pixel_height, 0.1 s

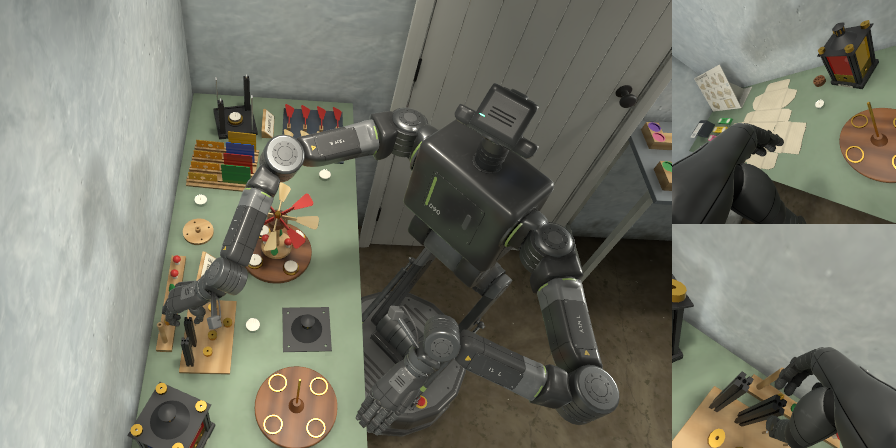R -229 1366 651, 0 100 0, -100 0 -1, 32, tips 15 23 125, 24 70 125, 7 71 125, -10 40 66, -21 39 60. L 222 1235 423, 0 100 0, 74 0 67, 96, tips 15 12 123, 21 -106 124, 4 -106 125, -13 -107 122, -28 -104 102. Base. Camera 1521, 8 81 57, 99 -10 0

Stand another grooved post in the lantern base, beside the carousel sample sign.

R186321145500500500489t500506500i500495500m500495500r500500500l500500499 L381399286 B500500500
